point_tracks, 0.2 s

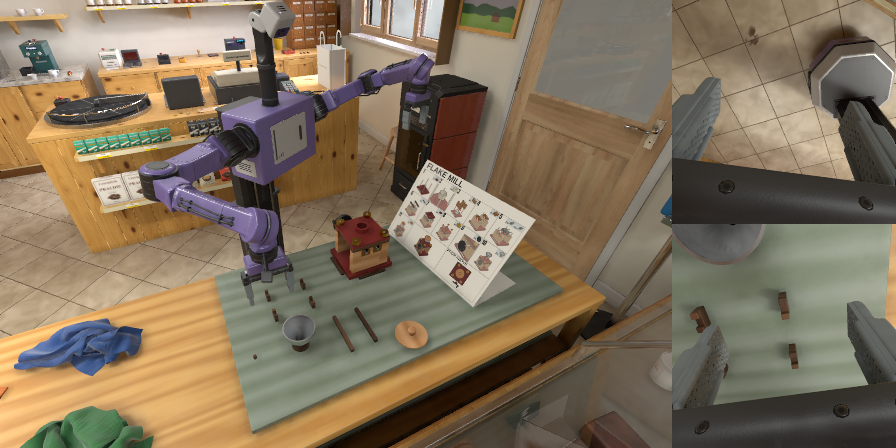R -169 177 891, 2 83 56, -91 25 -34, 94. L 316 -406 1384, 1 81 59, -77 38 -51, 94. Base. Camera 816, -1 -81 -59
0: (263.5, 255.5, 0.823)
1: (290.9, 284.3, 0.910)
2: (248.2, 298.5, 0.872)
10: (417.5, 91.4, 1.313)
11: (404.1, 125.5, 1.354)
12: (422.5, 119.0, 1.413)
base: (0.000, 0.000, 0.000)

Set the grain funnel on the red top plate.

0: (261.5, 264.0, 0.820)
1: (288.3, 291.5, 0.909)
2: (245.4, 305.7, 0.870)
10: (417.5, 91.4, 1.313)
11: (404.1, 125.6, 1.355)
12: (422.5, 119.0, 1.413)
